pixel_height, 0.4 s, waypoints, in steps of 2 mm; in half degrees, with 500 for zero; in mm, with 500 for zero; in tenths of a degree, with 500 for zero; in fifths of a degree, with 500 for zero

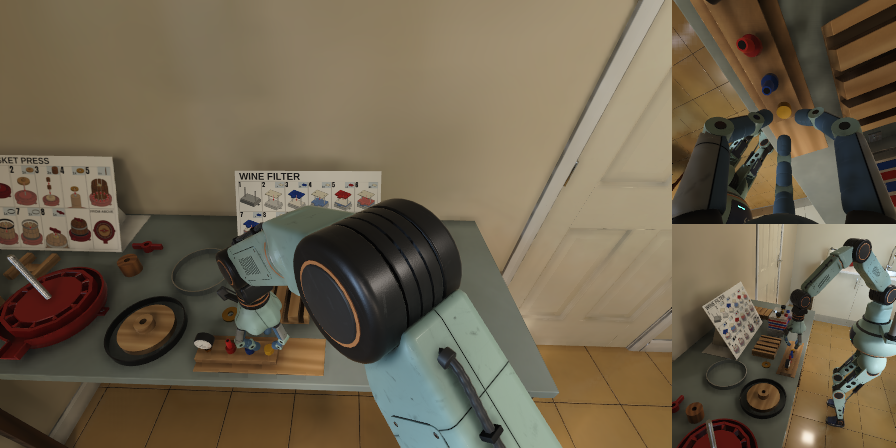R -156 645 375, 1 100 0, 83 0 56, 30, tips 0 -23 146, 20 11 146, -20 12 147. Base. Head 1 40. Camera 1567, 0 64 77, 100 0 0

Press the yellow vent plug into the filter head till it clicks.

R267345447500500500501t500500500i500500500m500500500 B500500500 E500500
